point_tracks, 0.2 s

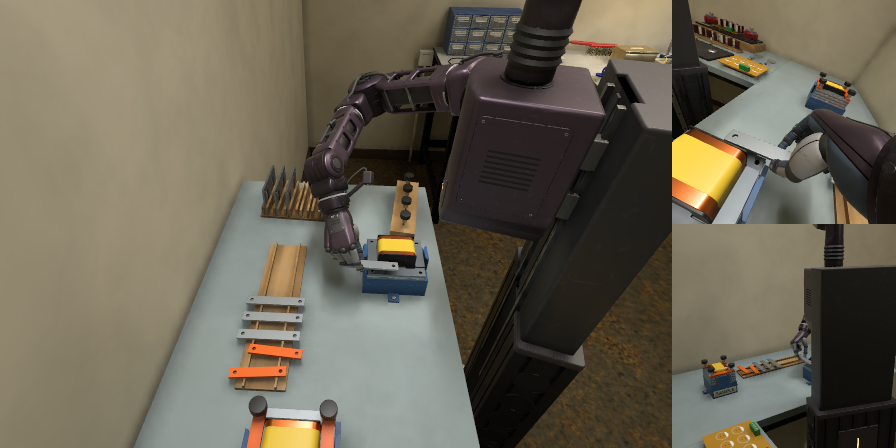R 50 77 772, 40 73 55, -8 63 -77, 6, tips 13 27 104, 13 55 105, 6 37 53, -9 35 47, -18 35 43. Base. Camera 662, 1 -75 -66
0: (336.2, 217.2, 0.706)
1: (359.7, 256.4, 0.783)
2: (359.3, 265.5, 0.762)
3: (0.013, 0.027, 0.104)
4: (0.013, 0.055, 0.105)
5: (0.006, 0.037, 0.053)
6: (-0.009, 0.035, 0.047)
7: (-0.018, 0.035, 0.043)
base: (0.000, 0.000, 0.000)

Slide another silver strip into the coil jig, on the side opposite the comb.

0: (336.1, 217.0, 0.706)
1: (359.6, 257.3, 0.780)
2: (359.3, 264.3, 0.764)
3: (0.016, 0.041, 0.100)
4: (0.015, 0.040, 0.100)
